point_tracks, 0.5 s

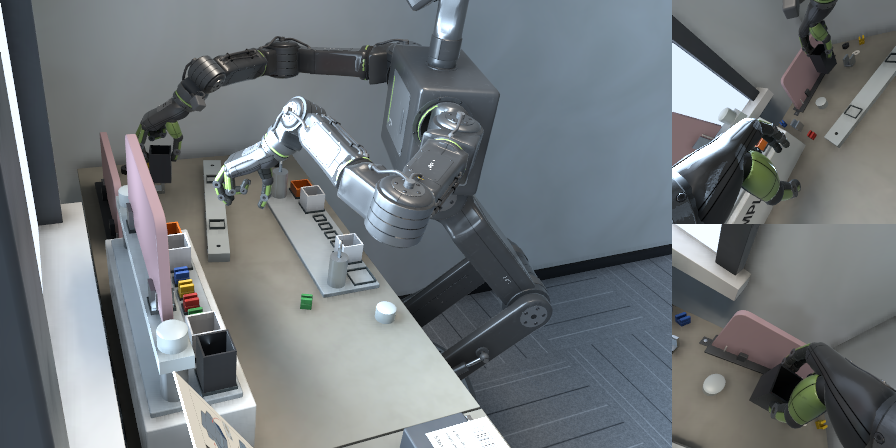R -406 -157 1509, -11 84 53, -98 0 -21, 43, tips 15 18 124, 24 75 125, 6 76 125, -10 41 58, -22 41 52. L -178 -48 1292, -10 84 53, 99 16 -6, 49, tips 15 -15 124, 24 -79 125, 6 -79 125, -10 -40 66, -21 -39 59. Base. Camera 879, 10 -84 -53
0: (157.5, 106.3, 1.445)
1: (173.1, 155.2, 1.516)
2: (145.0, 154.6, 1.503)
3: (0.015, 0.018, 0.124)
4: (0.024, 0.075, 0.125)
5: (0.006, 0.076, 0.125)
6: (-0.010, 0.041, 0.058)
7: (-0.022, 0.041, 0.052)
10: (246.5, 143.4, 1.229)
11: (261.8, 201.3, 1.290)
12: (227.6, 195.8, 1.294)
13: (0.015, -0.015, 0.124)
14: (0.024, -0.079, 0.125)
15: (0.006, -0.079, 0.125)
16: (-0.010, -0.040, 0.066)
17: (-0.021, -0.039, 0.059)
base: (0.000, 0.000, 0.000)

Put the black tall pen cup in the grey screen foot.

0: (213.7, 118.7, 1.402)
1: (222.9, 165.8, 1.480)
2: (204.0, 170.5, 1.453)
3: (0.016, 0.039, 0.119)
4: (0.023, 0.064, 0.123)
5: (0.006, 0.065, 0.122)
6: (-0.010, 0.042, 0.056)
7: (-0.022, 0.042, 0.051)
10: (246.7, 143.1, 1.229)
11: (261.8, 201.1, 1.290)
12: (227.6, 195.6, 1.294)
14: (0.024, -0.078, 0.125)
